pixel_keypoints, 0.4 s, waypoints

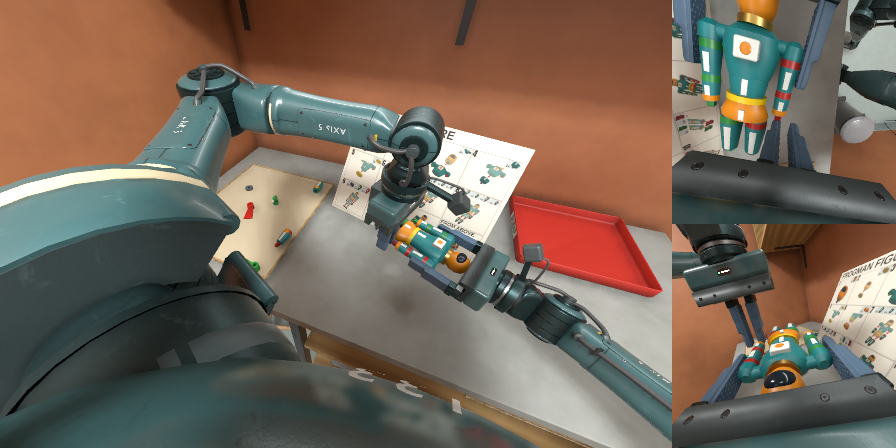R 179 42 492, -75 -50 43, 66 -52 54, 102. L 94 30 487, -6 68 73, -65 53 -54, 12. Base. Head 47 44. Camera 526, 0 -72 -69

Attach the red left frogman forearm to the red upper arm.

R657588498579559501605508492 L561445501542527500551513500 B500500500
